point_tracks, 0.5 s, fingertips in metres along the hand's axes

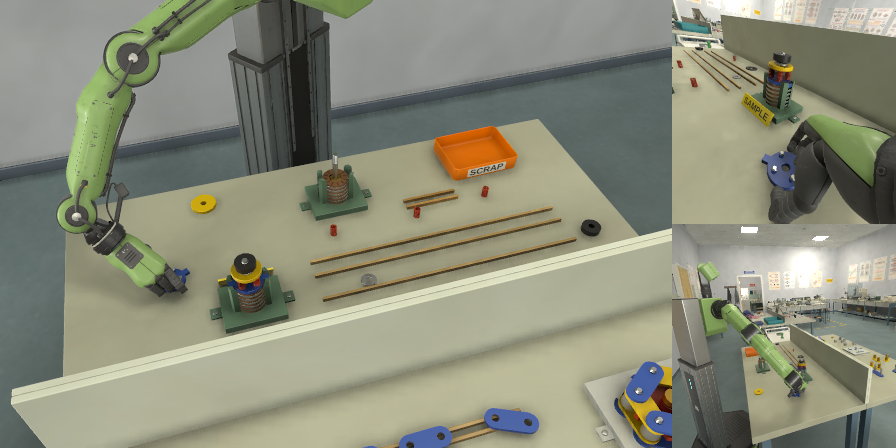R -320 107 1211, 28 44 85, 71 51 -50, 36, tips 15 12 112, 15 81 112, 6 44 74, -10 40 66. Base. Camera 1749, -1 -69 -72
0: (137.9, 253.2, 1.109)
1: (163.7, 270.0, 1.225)
2: (180.0, 285.5, 1.197)
3 thumb: (0.015, 0.012, 0.112)
4 index: (0.015, 0.081, 0.112)
5 middle: (0.006, 0.044, 0.074)
6 ring: (-0.010, 0.040, 0.066)
base: (0.000, 0.000, 0.000)

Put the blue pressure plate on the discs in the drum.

0: (138.8, 253.8, 1.113)
1: (165.4, 273.0, 1.226)
2: (178.9, 286.4, 1.202)
3 thumb: (0.016, 0.018, 0.107)
4 index: (0.016, 0.075, 0.108)
6 ring: (-0.010, 0.040, 0.065)
